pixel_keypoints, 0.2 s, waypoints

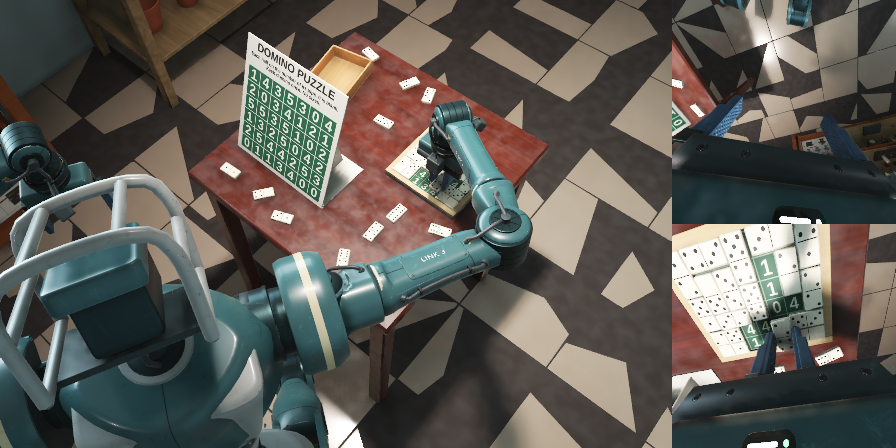R 231 -98 1330, 3 51 86, 74 57 -36, 23. L -467 -13 1095, 4 50 86, -95 29 -12, 110. Base. Camera 1879, -4 -50 -86

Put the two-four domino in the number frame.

R607385506594429504606441507 B500500500
